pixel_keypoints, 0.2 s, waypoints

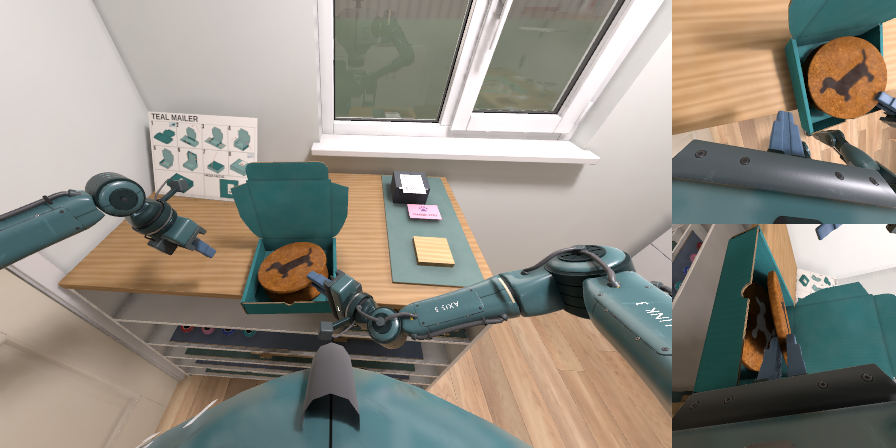R -52 131 578, -70 -27 66, -19 -82 -54, 9. L -292 63 555, 29 53 80, 89 16 -43, 0. Base. Camera 1422, 0 -73 -68

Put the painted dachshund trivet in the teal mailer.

R511612504480592518474573515 L328498500 B500500500
